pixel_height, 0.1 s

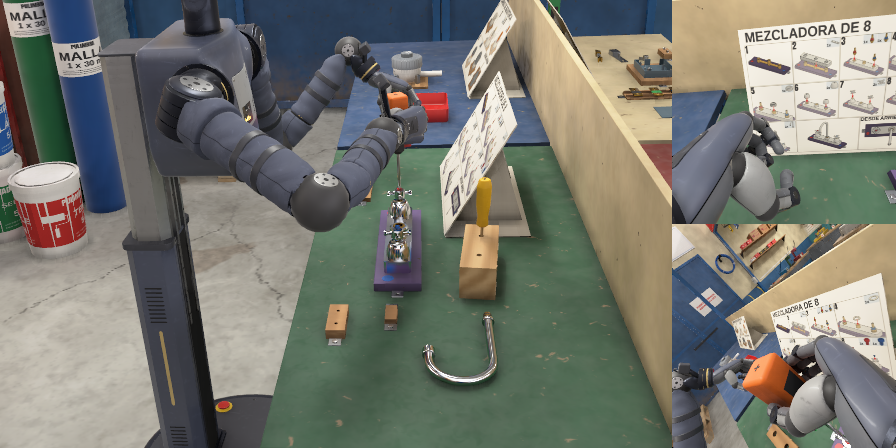R 100 558 1691, -30 23 92, 95 0 31, 36, tips 14 22 123, 21 73 126, 4 74 126, -13 74 122, -28 75 109. L 130 666 1976, 10 86 -49, -98 0 -21, 11, tips 18 -29 106, 17 -66 108, 6 -44 74, -10 -40 66, -21 -39 59. Base. Camera 838, -2 43 90, 100 6 0

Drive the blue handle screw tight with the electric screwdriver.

R394112284501495499485t498529491i499480495m500491497r500494499l500496501 L400118173500500500501t500501500i500500500m500500500r500500500l499500500 B500500500
